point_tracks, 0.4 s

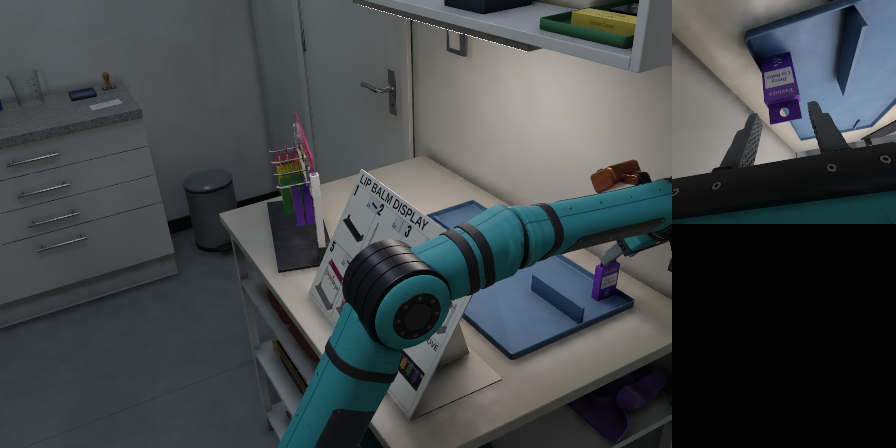R 548 59 1217, -16 46 88, -92 26 -30, 53. Base. Camera 809, -8 -87 -49
0: (656.2, 225.4, 1.112)
1: (633.1, 248.4, 1.228)
2: (603.5, 258.6, 1.206)
base: (0.000, 0.000, 0.000)

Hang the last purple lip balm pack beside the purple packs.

0: (646.9, 240.2, 1.142)
1: (625.3, 261.2, 1.258)
2: (596.3, 271.5, 1.236)
